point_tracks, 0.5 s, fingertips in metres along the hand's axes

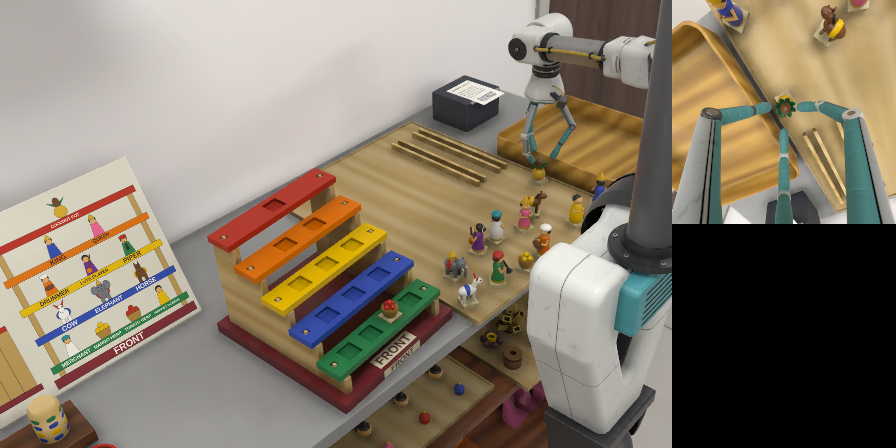R 475 -165 1800, 9 81 58, -96 -10 28, 45, tips 0 -29 199, 25 15 199, -25 14 199. Base. Camera 1028, -9 -81 -57
0: (542.2, 106.1, 1.731)
1: (553.1, 153.4, 1.791)
2: (524.3, 151.4, 1.809)
3 thumb: (0.000, -0.029, 0.199)
4 index: (0.025, 0.015, 0.199)
5 middle: (-0.025, 0.014, 0.199)
base: (0.000, 0.000, 0.000)

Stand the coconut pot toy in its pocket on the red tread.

0: (541.9, 112.8, 1.732)
1: (553.2, 159.7, 1.792)
2: (524.4, 157.8, 1.811)
4 index: (0.026, 0.015, 0.199)
